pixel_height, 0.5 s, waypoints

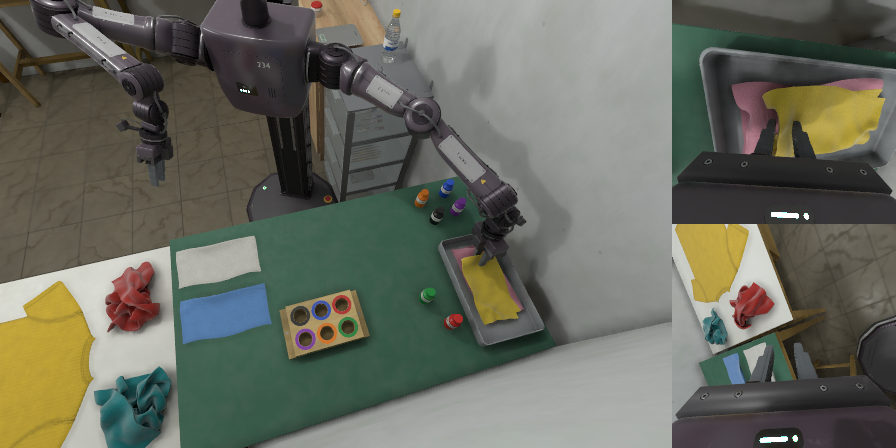R -508 835 580, -18 87 -47, 5 48 87, 28. L 489 962 389, 6 97 -25, 23 -26 -94, 23. Base. Camera 996, 3 89 46, 100 -3 0

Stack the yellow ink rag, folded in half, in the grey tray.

R157178161499501500500 L479258031499500500491 B500500500
